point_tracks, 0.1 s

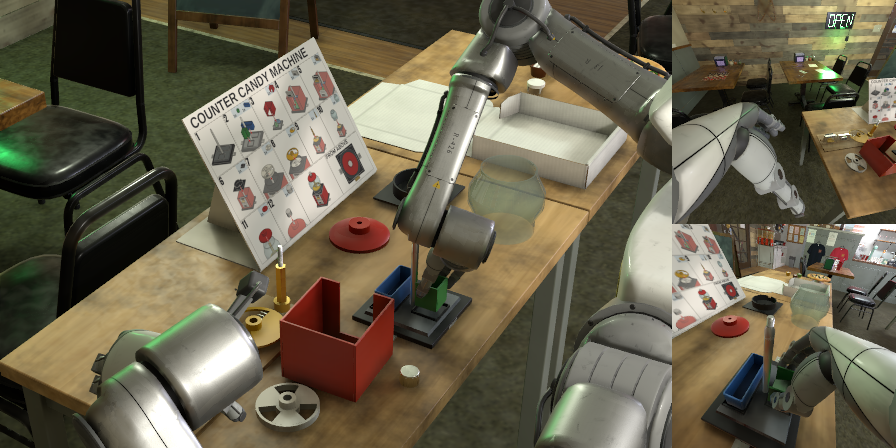R 152 94 1746, -37 65 66, 50 -46 73, 35, tips 14 25 134, 25 75 135, 7 76 135, -11 76 131. L -151 161 1049, 22 44 87, 91 22 -34, 104, tips 9 10 133, 25 -112 135, 6 -113 135, -11 -113 131. Base. Camera 1092, 0 -84 -54
0: (460.7, 233.0, 1.667)
1: (420.6, 288.7, 1.726)
2: (435.2, 271.9, 1.766)
3: (0.014, 0.025, 0.134)
4: (0.025, 0.075, 0.135)
5: (0.007, 0.076, 0.135)
6: (-0.011, 0.076, 0.131)
10: (134.1, 345.2, 0.945)
11: (236.7, 403.4, 1.028)
12: (128.0, 369.8, 1.071)
13: (0.009, 0.010, 0.133)
14: (0.025, -0.112, 0.135)
15: (0.006, -0.113, 0.135)
16: (-0.011, -0.113, 0.131)
base: (0.000, 0.000, 0.000)

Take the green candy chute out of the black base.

0: (461.8, 218.4, 1.651)
1: (423.4, 272.8, 1.717)
2: (434.1, 260.7, 1.746)
3: (0.015, 0.047, 0.128)
4: (0.024, 0.063, 0.132)
5: (0.007, 0.068, 0.133)
6: (-0.011, 0.074, 0.131)
10: (134.3, 345.4, 0.945)
11: (236.9, 403.6, 1.028)
12: (128.2, 369.9, 1.070)
